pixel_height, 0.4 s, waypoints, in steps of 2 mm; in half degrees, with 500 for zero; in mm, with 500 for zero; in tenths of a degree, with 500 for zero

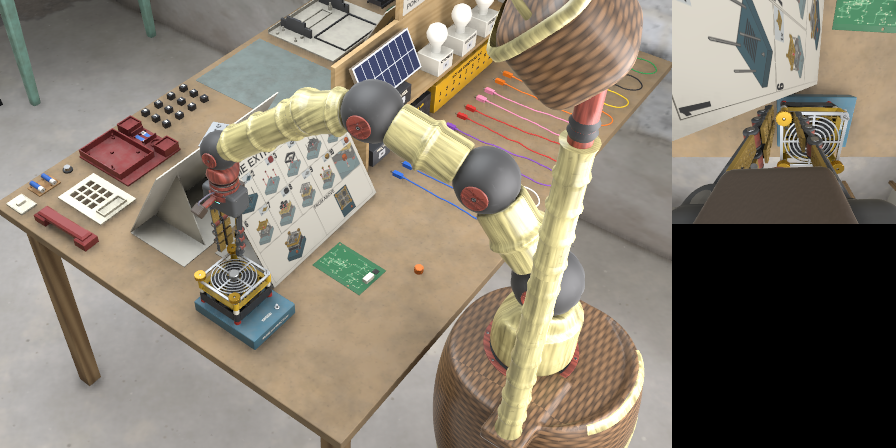R -240 1386 1340, 0 100 0, 81 0 -58, 31. Base. Camera 2323, 0 70 71, 100 0 0

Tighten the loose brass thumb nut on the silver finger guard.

R231243469500396500500 B500500500
